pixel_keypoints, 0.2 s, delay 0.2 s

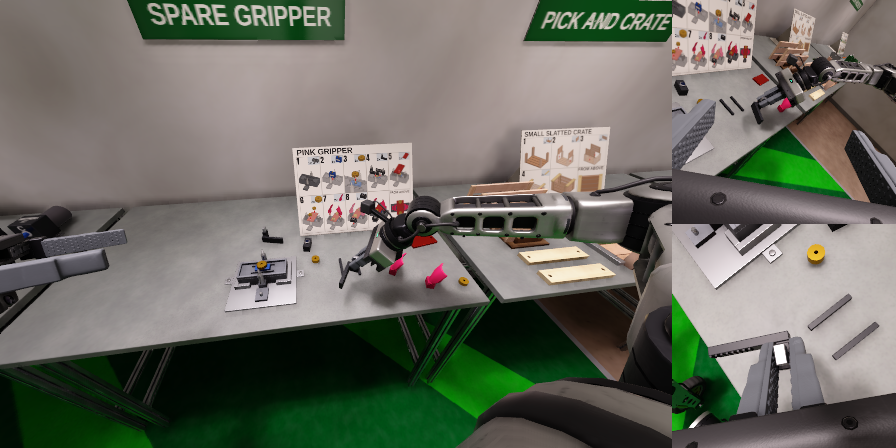R 50 94 557, -55 52 65, 33 -58 75, 11. L -274 28 264, 81 -18 56, 59 14 -80, 110. Base. Camera 525, 0 -79 -61

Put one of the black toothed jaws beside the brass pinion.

R557490432518536448521527435 L110582500
